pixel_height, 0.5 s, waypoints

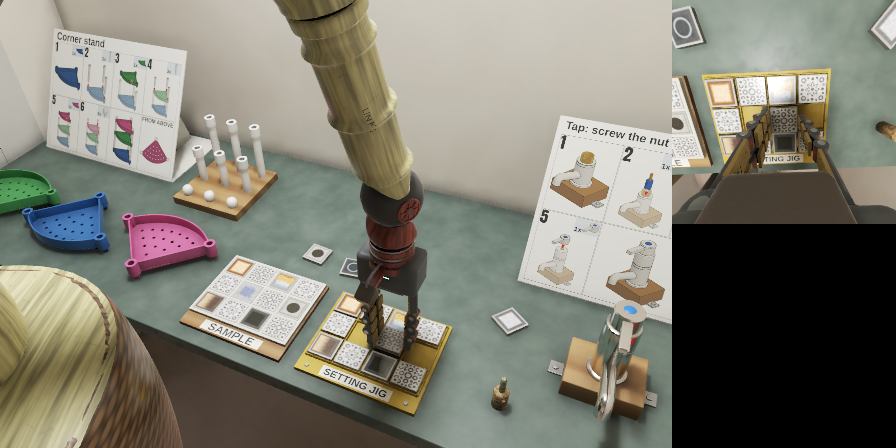R 48 730 596, 0 100 0, 89 0 -45, 43. Camera 773, -4 64 77, 100 6 0

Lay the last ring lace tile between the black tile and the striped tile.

R391335033500500500512
